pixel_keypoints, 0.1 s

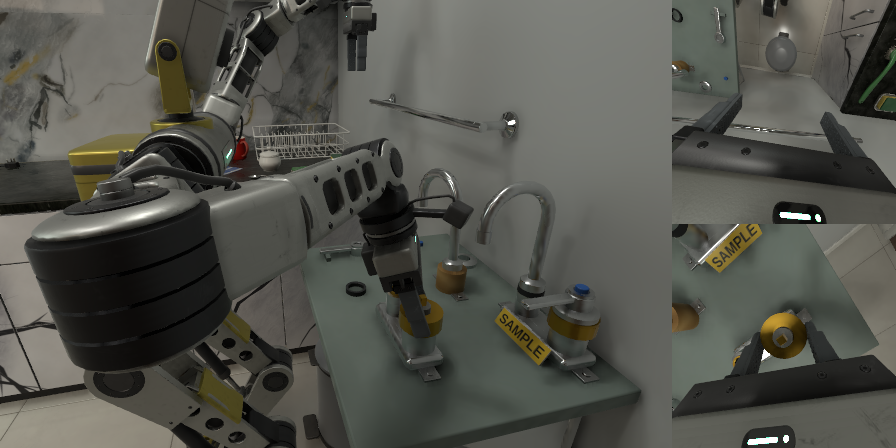R 113 120 496, 34 89 31, -18 38 -91, 57. L 50 -391 904, 1 92 39, -15 -38 91, 110. Base. Camera 379, -1 -92 -39

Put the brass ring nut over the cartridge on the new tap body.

R560506536592613483571649524 L520180500 B500500500
